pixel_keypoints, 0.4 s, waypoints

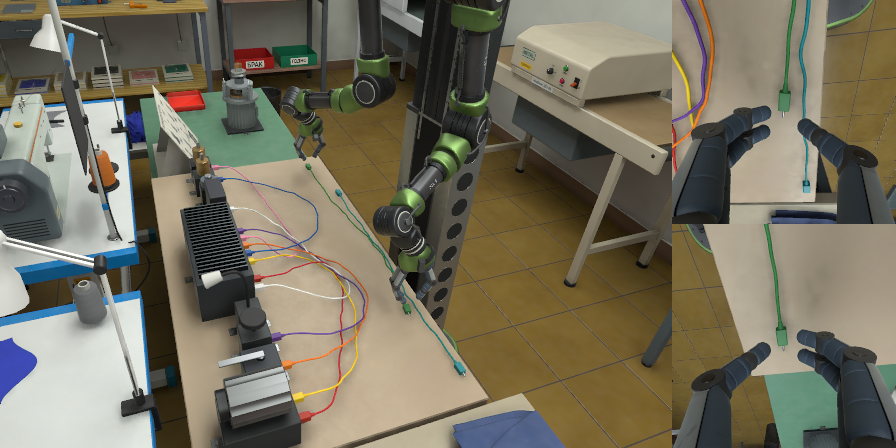R -100 -259 1920, -9 77 63, -93 15 -32, 28, tips 0 -23 146, 12 22 146, -12 22 146. L 192 183 1323, -5 86 51, 98 -4 17, 28, tips 0 23 145, 12 -22 146, -12 -22 146. Base. Camera 1768, 4 -82 -58

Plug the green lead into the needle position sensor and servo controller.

R474353503479394503464396501t500500500i500500500m500500500 L578544502583601502562603501t500500500i500500500m500500500 B500499499
